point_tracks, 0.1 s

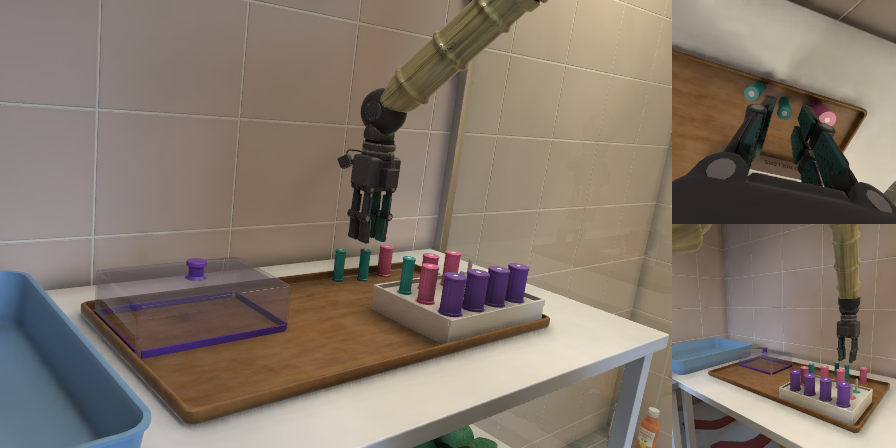R 62 13 1229, -12 97 22, 77 -5 63, 32. Camera 372, 11 -97 -21
0: (375.0, 169.0, 1.202)
1: (356.9, 230.3, 1.212)
2: (376.6, 228.8, 1.245)

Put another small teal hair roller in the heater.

0: (374.6, 172.4, 1.203)
1: (356.7, 233.6, 1.213)
2: (376.3, 232.0, 1.246)
